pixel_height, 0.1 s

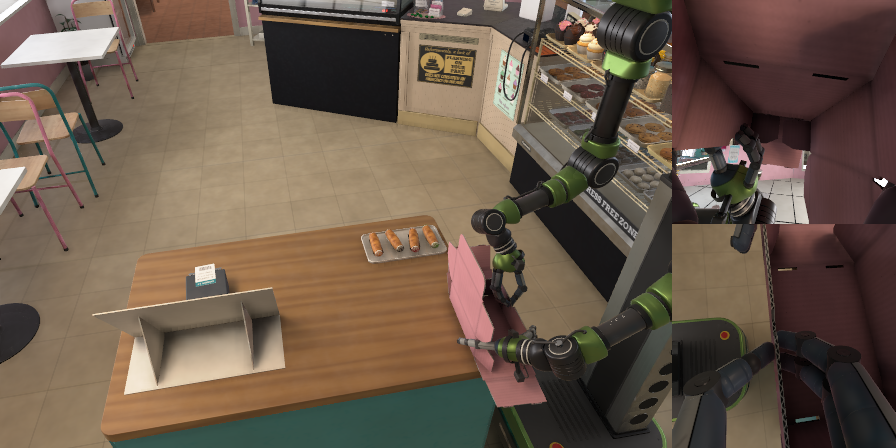R 435 1065 975, -10 81 -58, -98 -18 -9, 0, tips 0 -15 143, 12 0 144, -12 -2 144. L 383 1073 861, -7 59 80, -100 1 -10, 126, tips 0 100 129, 12 -97 132, -12 -96 133. Base. Camera 1123, -3 62 79, 100 4 0

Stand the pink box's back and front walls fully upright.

R505301058500500500500t500524487i500485491m500480487 L496335047501501502500t500485511i500504504m500509506 B500500500
